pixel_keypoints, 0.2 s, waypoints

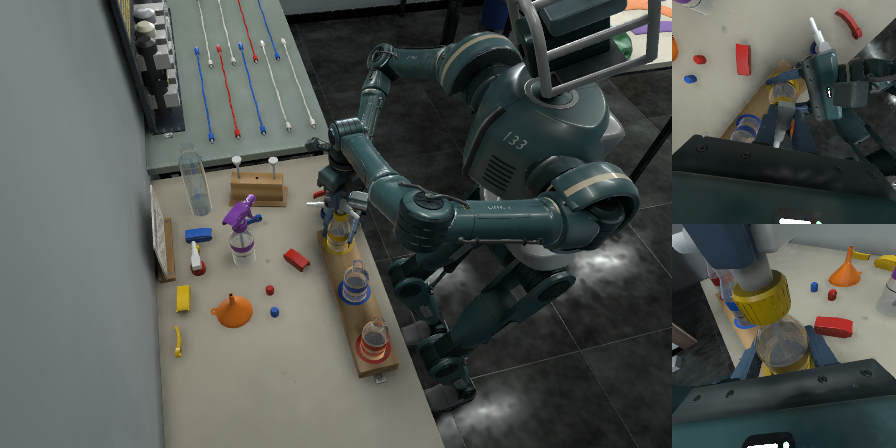R 4 29 1280, -26 93 -26, -96 -24 12, 56. L 9 -54 1203, -6 62 78, 73 -51 47, 20. Base. Camera 1087, 4 -63 -78

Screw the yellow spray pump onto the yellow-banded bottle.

R513451500518522499483509501 L506412500507461497501468505 B500500500
